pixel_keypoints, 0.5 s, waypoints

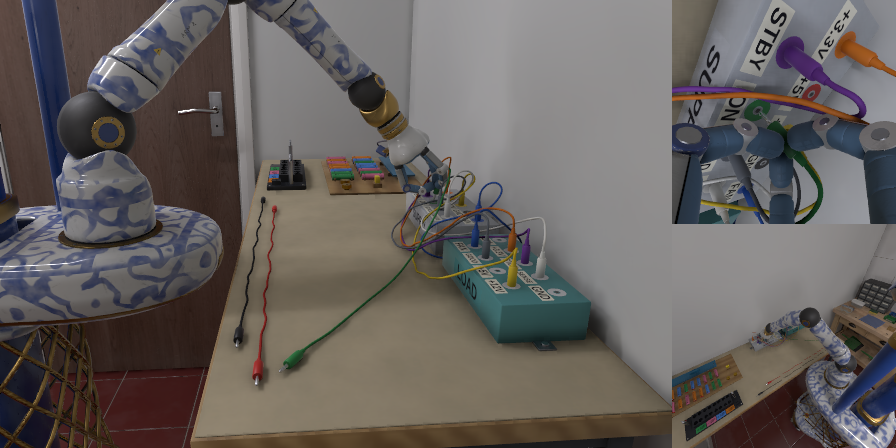R 214 -78 1127, 61 73 30, 79 -60 -13, 7, tips 0 -9 130, 12 5 133, -12 4 133. Base. Camera 1215, 0 -95 -31

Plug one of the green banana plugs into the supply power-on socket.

R567380500596451500604443501t500500500i493498496m507499496 B500500500
